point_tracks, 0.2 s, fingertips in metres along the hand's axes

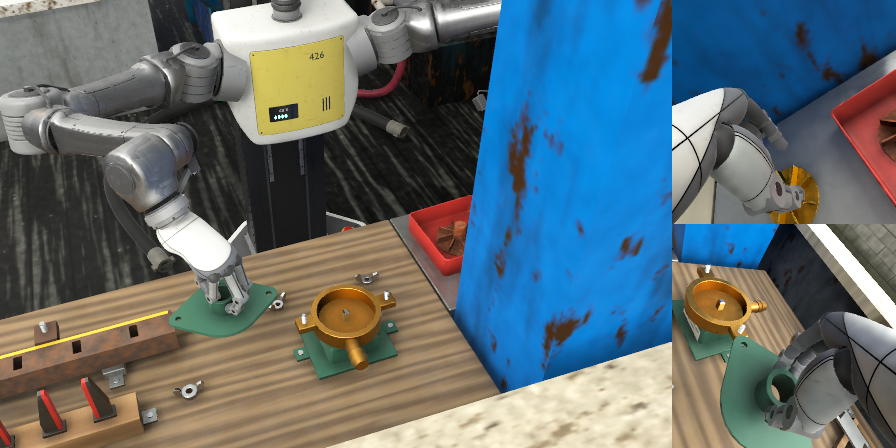R -174 108 1027, 2 75 66, 80 39 -46, 35, tips 14 24 134, 26 75 135, 7 75 135, -11 47 60. L 378 -65 1308, 2 75 66, -42 -60 68, 29, tips 14 -20 134, 17 -82 135, 6 -47 79, -11 -43 71. Base. Camera 913, -2 -75 -66
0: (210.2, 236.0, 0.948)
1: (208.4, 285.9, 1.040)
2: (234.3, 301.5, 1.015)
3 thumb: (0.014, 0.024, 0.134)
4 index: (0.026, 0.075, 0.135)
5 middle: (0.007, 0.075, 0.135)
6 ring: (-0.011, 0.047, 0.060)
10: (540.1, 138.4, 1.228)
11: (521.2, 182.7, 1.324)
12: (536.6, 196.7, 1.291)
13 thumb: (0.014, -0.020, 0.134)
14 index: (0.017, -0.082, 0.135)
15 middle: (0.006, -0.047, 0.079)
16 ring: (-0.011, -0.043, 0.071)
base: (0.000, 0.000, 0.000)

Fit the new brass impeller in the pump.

0: (210.2, 234.5, 0.947)
1: (211.7, 286.6, 1.035)
2: (230.8, 298.1, 1.017)
3 thumb: (0.017, 0.060, 0.121)
4 index: (0.024, 0.056, 0.130)
5 middle: (0.006, 0.058, 0.129)
6 ring: (-0.012, 0.046, 0.060)
10: (557.1, 137.7, 1.244)
11: (537.2, 181.4, 1.341)
12: (552.8, 195.3, 1.307)
14 index: (0.017, -0.081, 0.135)
15 middle: (0.006, -0.048, 0.080)
16 ring: (-0.011, -0.043, 0.072)
